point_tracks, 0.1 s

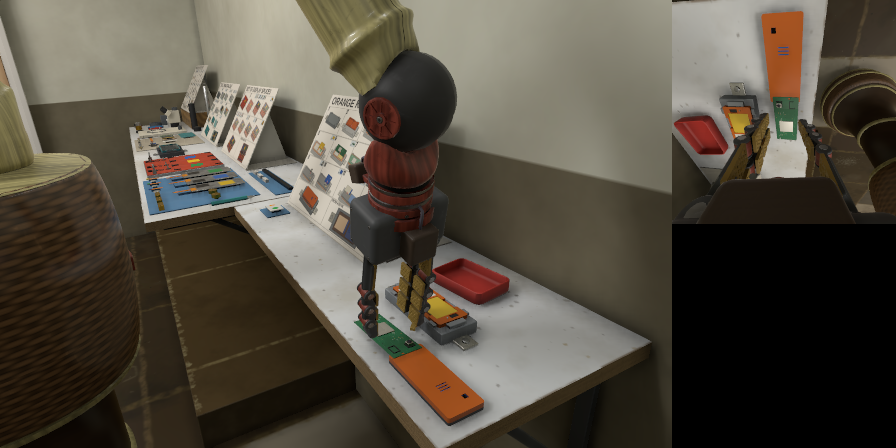R 70 112 535, 3 78 63, -88 32 -35, 47. Base. Camera 1112, -6 -93 -36
0: (395.5, 240.2, 0.460)
1: (412.1, 301.7, 0.547)
2: (367.5, 322.5, 0.524)
base: (0.000, 0.000, 0.000)

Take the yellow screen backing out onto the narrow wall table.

0: (417.9, 228.1, 0.461)
1: (426.9, 285.0, 0.555)
2: (384.0, 305.7, 0.532)
